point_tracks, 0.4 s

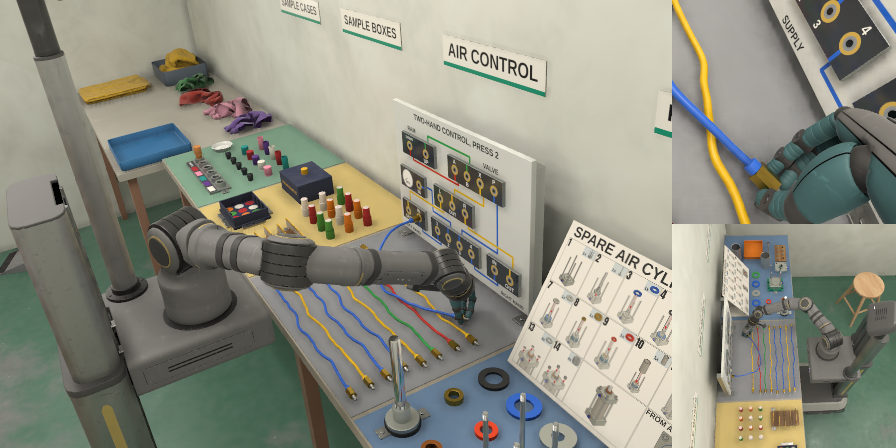R 271 196 1394, 12 87 48, 51 -47 72, 11, tips 13 27 104, 18 51 106, 4 48 104. Base. Camera 881, -12 -87 -48
0: (460.6, 267.9, 1.337)
1: (459.4, 319.1, 1.383)
2: (464.7, 311.0, 1.405)
3: (0.013, 0.027, 0.104)
4: (0.018, 0.051, 0.106)
5: (0.004, 0.048, 0.104)
base: (0.000, 0.000, 0.000)

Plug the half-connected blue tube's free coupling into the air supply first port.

0: (460.7, 262.1, 1.329)
1: (458.4, 315.4, 1.371)
2: (465.9, 304.0, 1.402)
3: (0.013, 0.022, 0.104)
4: (0.018, 0.059, 0.105)
5: (0.004, 0.055, 0.105)
